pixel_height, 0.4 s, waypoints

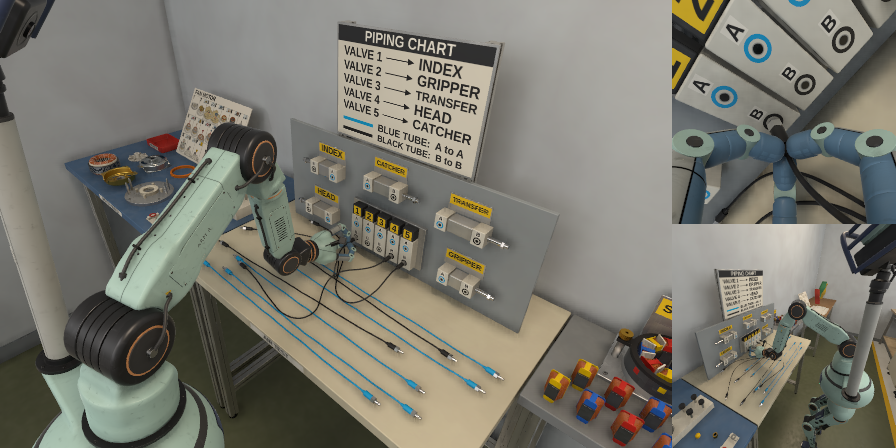R 41 732 1018, 70 29 66, -9 94 -31, 4, tips 0 -9 130, 9 6 132, -8 6 132. Base. Camera 799, 0 55 84, 100 0 0

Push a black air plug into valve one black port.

R349241065500500500497t500497501i500499498m500499498 B500500500
